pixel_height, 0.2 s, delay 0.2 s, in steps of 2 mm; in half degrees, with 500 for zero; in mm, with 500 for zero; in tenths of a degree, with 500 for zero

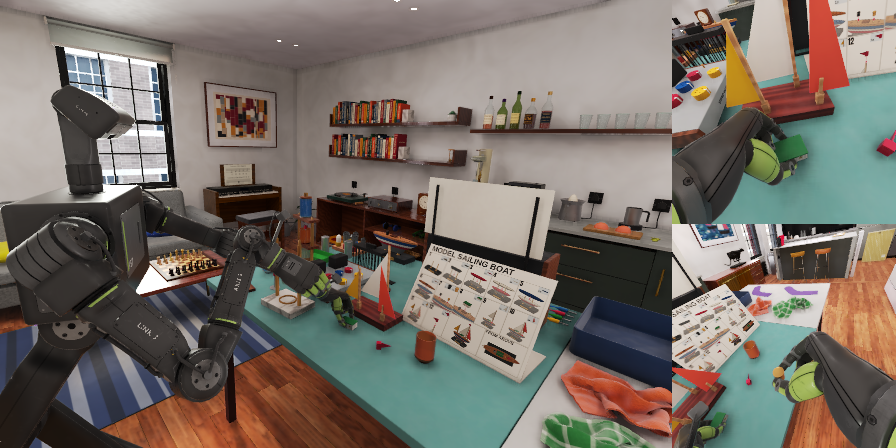R -22 362 787, 47 71 53, 75 0 -67, 3, tips 15 34 124, 16 60 125, 7 44 65, -10 42 58, -22 41 52. L 60 602 1028, 36 90 -24, -56 0 -83, 16, tips 15 -25 124, 16 -68 125, 7 -44 70, -10 -40 63, -21 -40 56. Base. Camera 1404, 1 24 97, 100 -3 0

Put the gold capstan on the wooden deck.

R322285521500500500497t500507498i501493498m500500500r500500500l500500500 L347319403500500500485t500490498i501509498m500500495r500500495l500499497 B500500500
